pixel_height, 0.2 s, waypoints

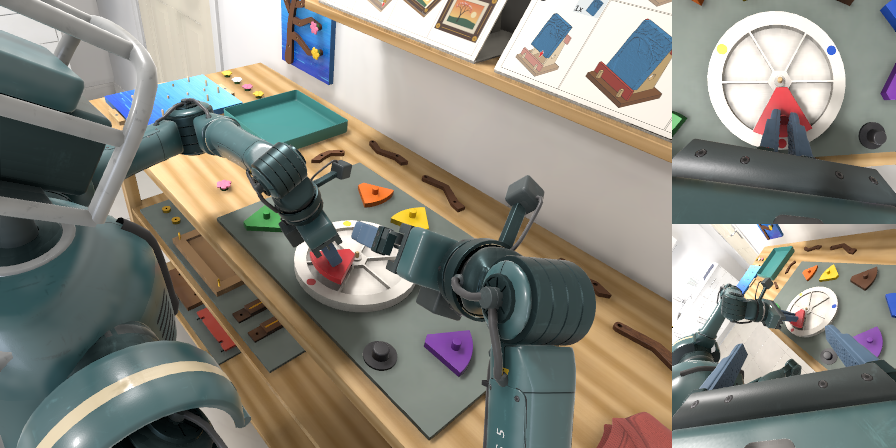R 98 362 423, -28 49 82, 91 41 7, 110. L 20 559 631, 38 90 20, 42 2 -91, 12. Base. Camera 628, 3 62 79, 100 -5 0

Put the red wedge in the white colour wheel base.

L329256065500500500488
